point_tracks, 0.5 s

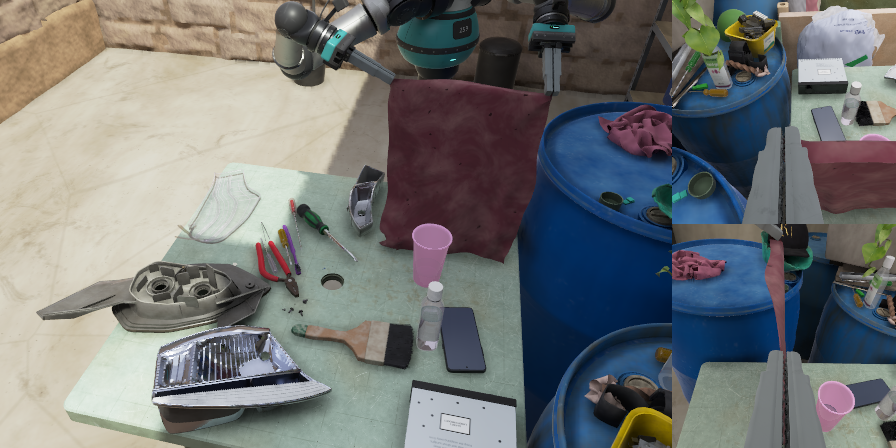R 107 -302 1125, 86 50 3, -32 59 -74, 2. L 419 -262 1063, -12 94 -32, -99 -9 10, 2. Camera 886, 0 -77 -64
0: (336.5, 45.8, 1.121)
1: (388.3, 73.7, 1.133)
2: (385.7, 77.8, 1.117)
10: (550.4, 36.2, 1.101)
11: (545.4, 87.3, 1.064)
12: (556.8, 88.0, 1.062)

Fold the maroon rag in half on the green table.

0: (343.4, 55.9, 1.207)
1: (391.8, 78.3, 1.234)
2: (391.3, 82.1, 1.219)
10: (537.3, 42.4, 1.173)
11: (536.4, 95.5, 1.153)
12: (545.8, 95.5, 1.154)
